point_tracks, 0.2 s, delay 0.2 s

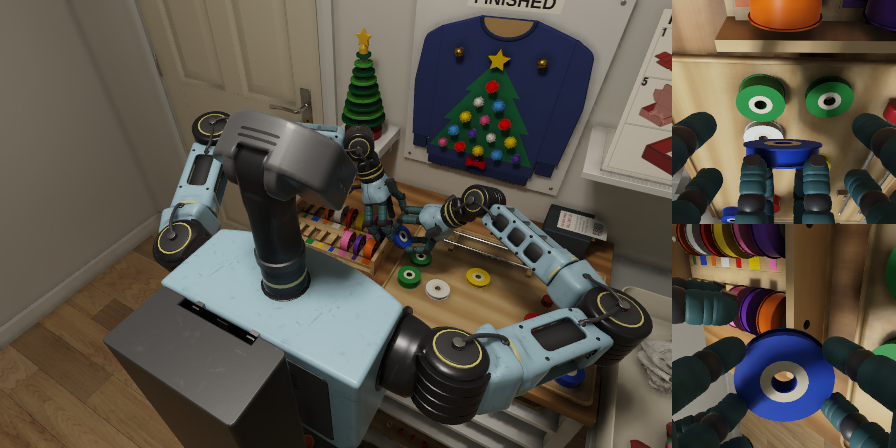R 168 27 975, -59 32 74, 65 74 20, 40, tips 19 -28 130, 19 29 131, -19 30 131, -19 -30 131. L 133 1 976, 37 80 46, 48 -60 64, 74, tips 19 45 131, 19 -45 131, -19 -45 132, -19 45 132. Base. Camera 802, -4 -75 -66
0: (443.1, 217.6, 0.886)
1: (396.4, 224.9, 0.969)
2: (411.7, 243.1, 0.981)
3: (0.019, -0.028, 0.130)
4: (0.019, 0.029, 0.131)
5: (-0.019, 0.030, 0.131)
6: (-0.019, -0.030, 0.131)
10: (373.5, 181.3, 0.920)
11: (397.2, 212.1, 1.006)
12: (382.0, 235.1, 0.946)
13: (0.019, 0.045, 0.131)
14: (0.019, -0.045, 0.131)
15: (-0.019, -0.045, 0.132)
16: (-0.019, 0.045, 0.132)
base: (0.000, 0.000, 0.000)

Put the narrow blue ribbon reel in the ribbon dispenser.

0: (443.1, 217.6, 0.886)
1: (398.3, 227.2, 0.971)
2: (409.8, 240.9, 0.979)
3: (0.018, -0.017, 0.127)
4: (0.019, 0.009, 0.125)
5: (-0.019, 0.008, 0.125)
6: (-0.019, -0.008, 0.125)
10: (374.4, 186.9, 0.928)
11: (397.5, 218.3, 1.010)
12: (384.1, 238.9, 0.956)
13: (0.019, 0.040, 0.131)
14: (0.019, -0.040, 0.131)
15: (-0.019, -0.042, 0.131)
16: (-0.019, 0.041, 0.131)
